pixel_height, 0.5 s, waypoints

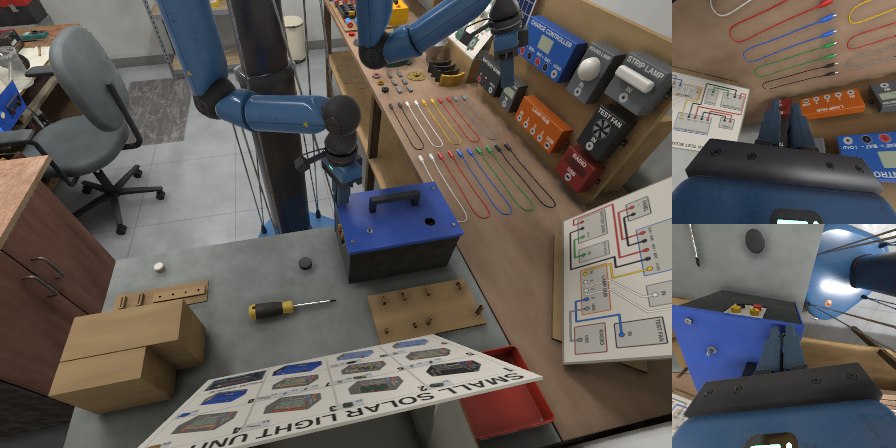R 6 569 561, 0 100 0, -52 0 85, 8. L 435 410 824, 35 93 -13, 33 0 94, 16. Base. Camera 726, -1 76 64, 100 1 0

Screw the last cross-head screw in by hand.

R341197158500626500493 L507079316 B500500500
